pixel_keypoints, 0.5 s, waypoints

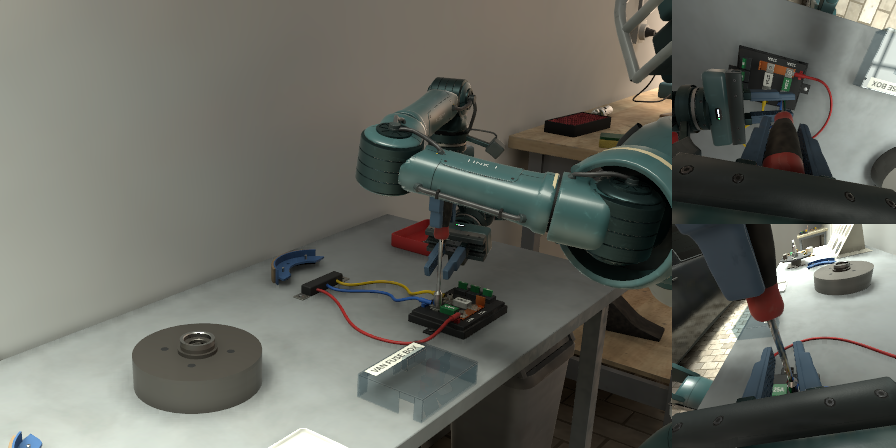R 179 80 1538, -46 54 -71, -88 -16 45, 24. L 184 -11 1512, -2 95 31, -62 23 -75, 32. Base. Camera 652, 2 -95 -31

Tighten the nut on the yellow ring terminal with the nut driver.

R633496517625554515593544520 L610372496602475504609472488 B500500500
